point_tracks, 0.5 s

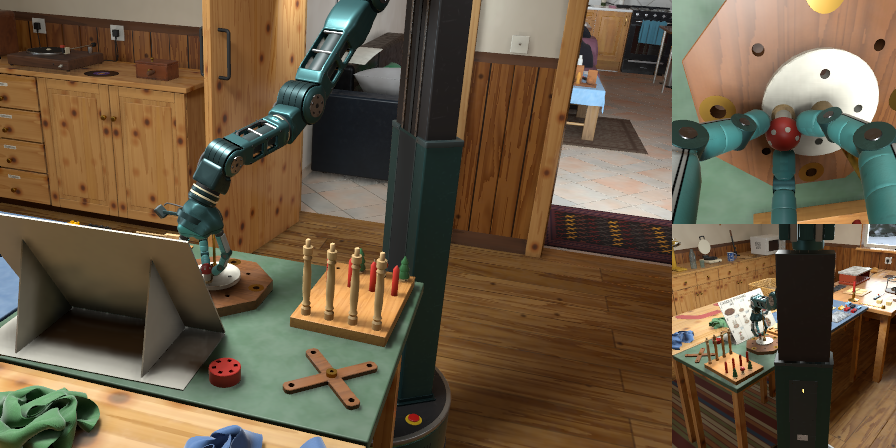R -276 91 1426, 1 86 50, 74 -34 58, 25, tips 0 -21 152, 17 10 152, -18 11 152. Base. Camera 1502, 5 -92 -38
0: (199.0, 216.7, 1.365)
1: (196.1, 269.7, 1.413)
2: (214.1, 261.7, 1.439)
3: (0.000, -0.021, 0.152)
4: (0.017, 0.010, 0.152)
5: (-0.018, 0.011, 0.152)
base: (0.000, 0.000, 0.000)

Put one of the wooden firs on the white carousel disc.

0: (199.0, 216.7, 1.365)
1: (193.7, 270.9, 1.409)
2: (216.4, 260.7, 1.442)
3: (0.000, -0.027, 0.152)
4: (0.023, 0.013, 0.152)
5: (-0.023, 0.013, 0.152)
